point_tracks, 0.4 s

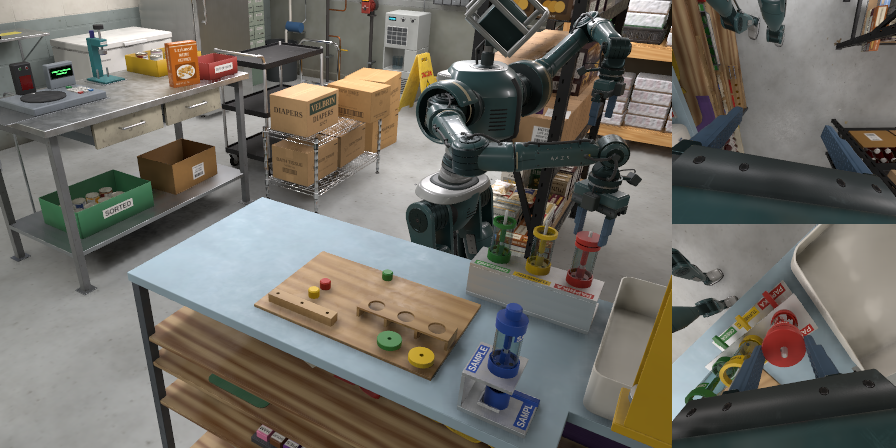R 598 26 1315, -2 89 46, 53 40 -75, 55. L 821 -330 1737, -1 88 47, 72 -32 62, 110. Base. Camera 861, 1 -88 -47
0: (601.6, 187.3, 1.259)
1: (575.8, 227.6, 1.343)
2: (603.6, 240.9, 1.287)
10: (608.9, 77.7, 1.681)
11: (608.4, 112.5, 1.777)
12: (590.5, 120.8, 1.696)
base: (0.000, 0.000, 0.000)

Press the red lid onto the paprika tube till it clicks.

0: (600.4, 191.8, 1.265)
1: (576.5, 232.4, 1.345)
2: (600.7, 244.1, 1.296)
10: (608.8, 77.6, 1.681)
11: (608.3, 112.5, 1.777)
12: (590.4, 120.8, 1.697)
